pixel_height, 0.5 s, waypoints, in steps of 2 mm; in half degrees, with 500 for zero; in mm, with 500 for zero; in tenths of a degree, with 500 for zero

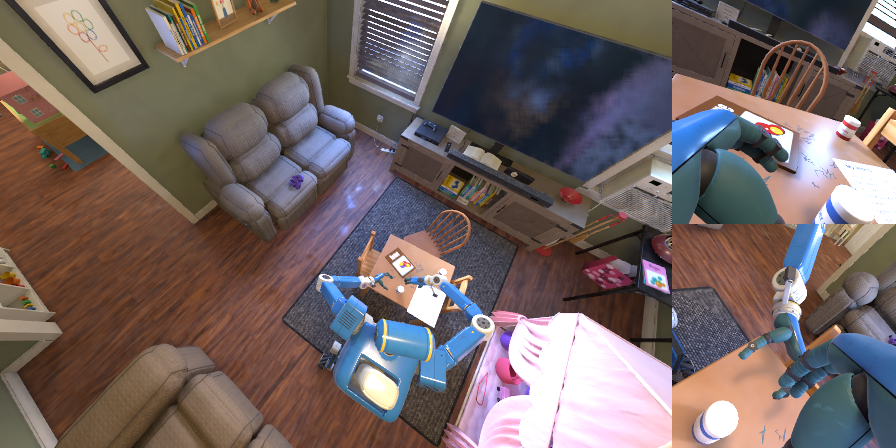R 574 1566 334, 1 100 -1, -95 2 31, 74, tips 15 2 125, 21 92 126, 4 92 125. L 443 1692 373, 81 41 -41, -45 0 -89, 79, tips 15 1 125, 21 -94 126, 4 -94 125. Base. Camera 2292, 2 89 46, 100 -3 0

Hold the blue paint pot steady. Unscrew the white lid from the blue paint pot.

R407285355501594502501t500500500i500500500m500500500 L388282300500500500501t500499500i500500500m500500500 B500500500
